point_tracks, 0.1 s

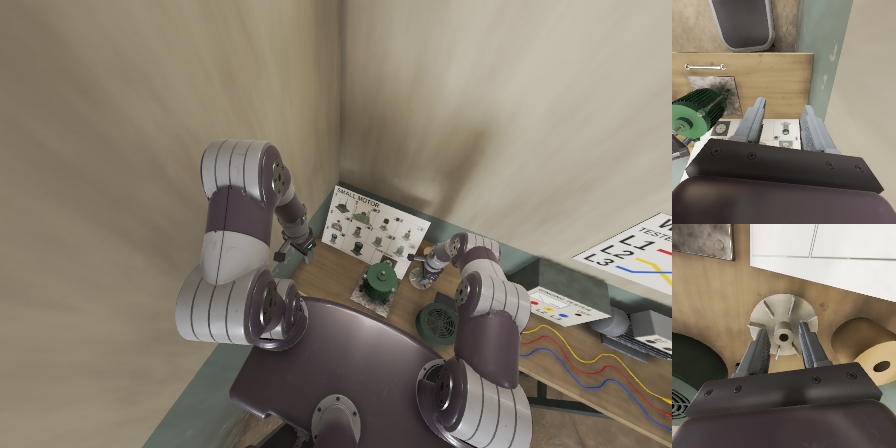R 384 232 994, 0 56 83, 16 -82 56, 42. L -113 100 757, 0 57 82, -78 -51 35, 50. Base. Camera 980, 0 -56 -83
0: (431.1, 264.2, 0.894)
1: (421.9, 282.0, 0.976)
2: (421.1, 268.8, 1.011)
10: (296.7, 233.9, 0.658)
11: (294.2, 246.9, 0.769)
12: (309.4, 258.6, 0.744)
base: (0.000, 0.000, 0.000)

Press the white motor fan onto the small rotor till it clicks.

0: (430.9, 264.2, 0.895)
1: (421.6, 279.2, 0.984)
2: (421.1, 271.4, 1.004)
10: (296.7, 233.9, 0.658)
11: (294.2, 246.8, 0.769)
12: (309.4, 258.5, 0.745)
